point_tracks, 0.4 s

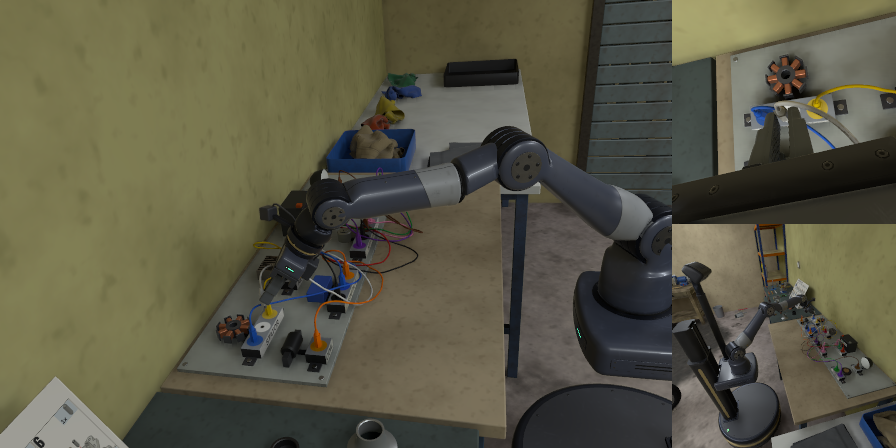R -127 132 1028, -52 74 43, 12 -43 89, 12. Base. Camera 684, -11 -88 -46
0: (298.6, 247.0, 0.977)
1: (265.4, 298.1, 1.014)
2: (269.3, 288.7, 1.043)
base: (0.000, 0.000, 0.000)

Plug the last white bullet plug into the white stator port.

0: (296.4, 260.6, 0.989)
1: (262.8, 307.6, 1.031)
2: (264.8, 301.3, 1.049)
